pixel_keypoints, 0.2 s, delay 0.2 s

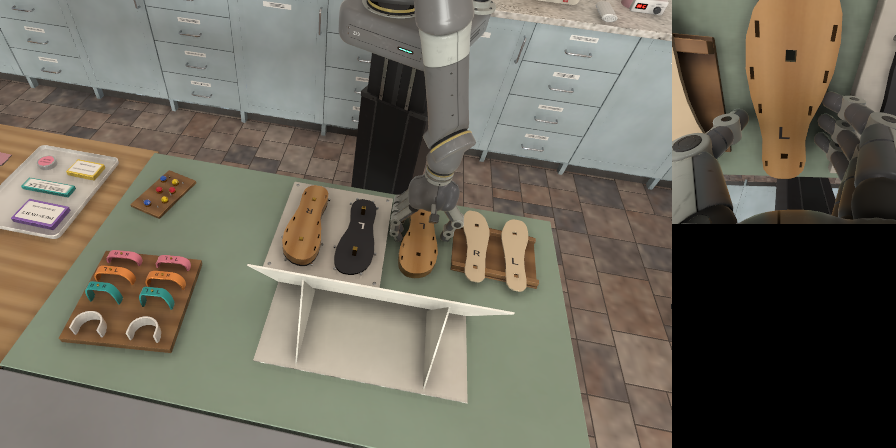R 214 14 1106, -5 67 74, -98 -18 10, 90, tips 0 -58 176, 30 55 178, 0 55 178, -30 55 178. Base. Camera 847, 6 -66 -75

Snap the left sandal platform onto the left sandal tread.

R594457501604513501564502500t500505500i500495500m500495500r500495500 B500500500
